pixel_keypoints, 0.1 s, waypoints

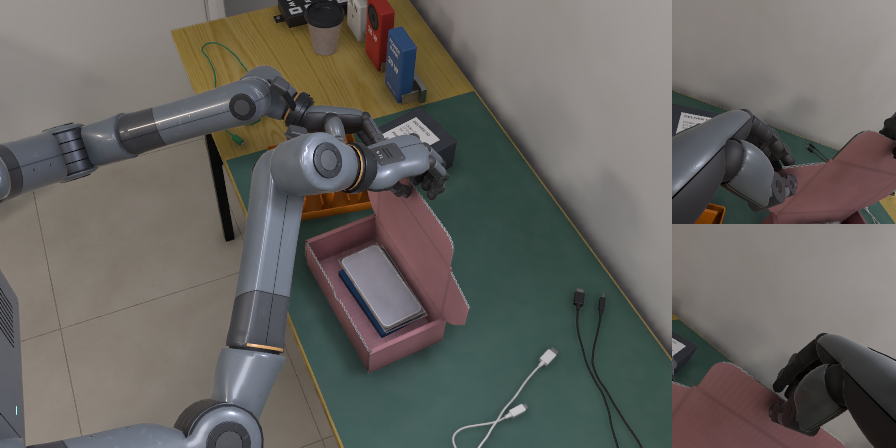R 112 -58 1106, 33 44 84, 83 -55 -5, 12, tips 17 32 123, 25 60 125, 6 61 124, -14 59 121. L 53 -97 1256, 43 88 -20, -88 36 -30, 8, tips 17 -36 122, 25 -60 123, 6 -61 124, -14 -60 121. Base. Camera 1861, 0 -61 -79

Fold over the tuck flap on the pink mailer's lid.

R555378506570448505582437506t500505500i499492500m500494500r501493500 L501320497527417498538409497t500501502i500503501m500506501r500506500 B500500501
